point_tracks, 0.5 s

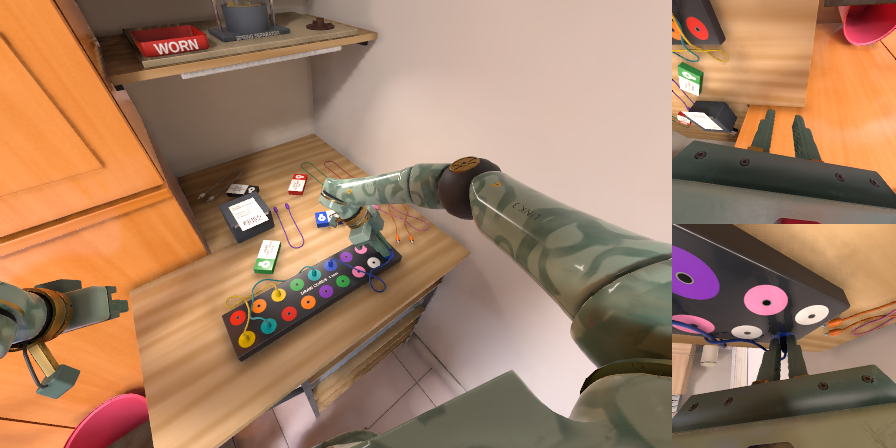R 133 69 685, 62 66 43, 25 -69 68, 11. L -389 147 436, -17 25 95, -94 25 -23, 26. Base. Head -20 47. Camera 589, 0 -68 -73
0: (358.5, 219.0, 0.633)
1: (383.6, 252.9, 0.674)
2: (384.9, 244.3, 0.695)
10: (43.5, 315.6, 0.322)
11: (92.4, 313.4, 0.431)
12: (123.0, 304.7, 0.441)
base: (0.000, 0.000, 0.000)
head: (-0.351, 0.816)

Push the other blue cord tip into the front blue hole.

0: (358.4, 218.4, 0.632)
1: (383.3, 254.0, 0.669)
2: (385.1, 242.3, 0.698)
10: (43.6, 315.9, 0.321)
11: (92.3, 313.6, 0.430)
12: (123.0, 304.8, 0.441)
